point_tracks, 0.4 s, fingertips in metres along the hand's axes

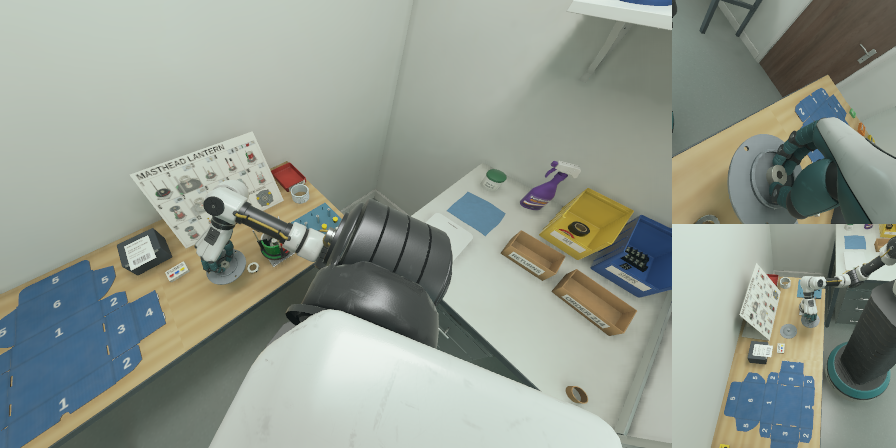R -333 116 668, -13 58 81, -51 66 -55, 15, tips 14 33 124, 24 64 125, 6 62 125, -10 41 57, -21 40 52. Base. Head -69 54. Camera 1553, 0 -59 -81
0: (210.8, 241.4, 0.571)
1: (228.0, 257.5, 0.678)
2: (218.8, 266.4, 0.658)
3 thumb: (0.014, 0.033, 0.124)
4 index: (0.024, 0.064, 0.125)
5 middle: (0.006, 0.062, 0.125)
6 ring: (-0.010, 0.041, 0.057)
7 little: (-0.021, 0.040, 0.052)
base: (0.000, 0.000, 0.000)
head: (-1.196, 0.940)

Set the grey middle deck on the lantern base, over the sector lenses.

0: (233.3, 205.9, 0.561)
1: (245.9, 229.4, 0.664)
2: (240.4, 233.8, 0.654)
3 thumb: (0.016, 0.049, 0.119)
4 index: (0.023, 0.056, 0.122)
5 middle: (0.006, 0.053, 0.121)
6 ring: (-0.011, 0.042, 0.056)
7 little: (-0.022, 0.042, 0.051)
head: (-1.195, 0.940)
